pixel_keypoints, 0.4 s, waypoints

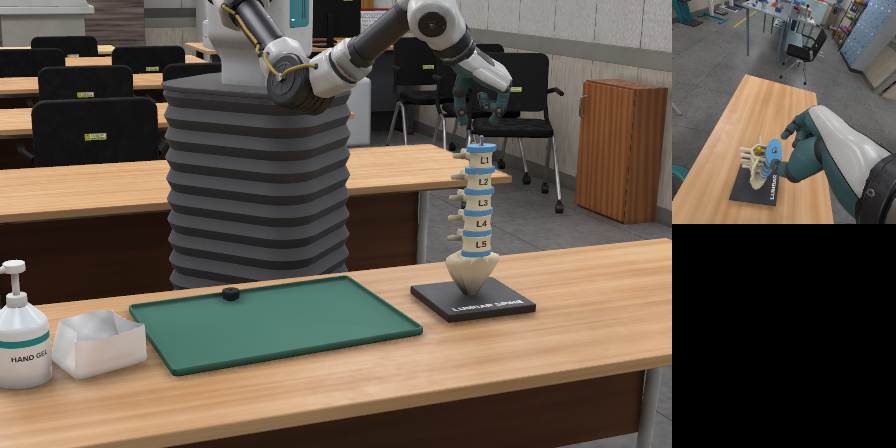R 240 -179 1575, -5 81 59, 99 -4 13, 22, tips 15 21 124, 15 72 125, 6 43 74, -10 40 66, -22 39 60. Base. Camera 575, 1 -97 -26

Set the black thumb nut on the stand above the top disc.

R647243497624342497651340498t500499500i500500500m499500500r500500500l500500500 B461460414
